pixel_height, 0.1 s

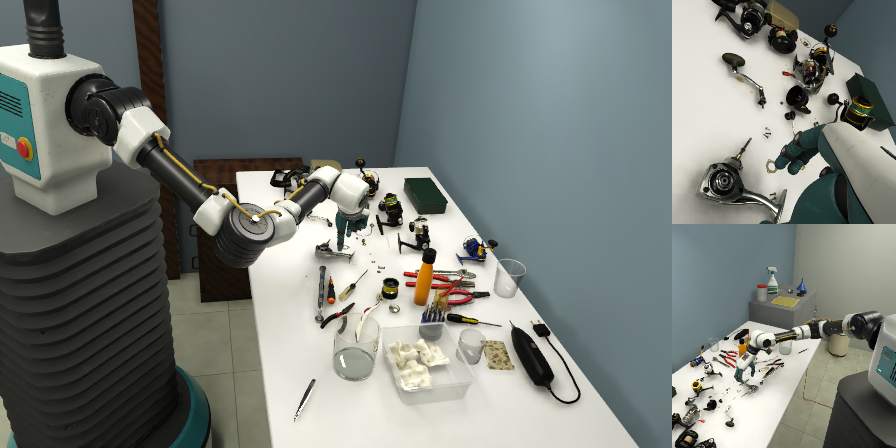R 80 815 1243, -4 100 0, 20 1 98, 52, tips 15 12 124, 24 78 125, 6 82 125, -10 40 66, -21 39 60. Camera 877, 4 53 85, 100 -8 0

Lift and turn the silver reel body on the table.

R342243047500500500485t500509500i500495500m500492500r500500500l500500499
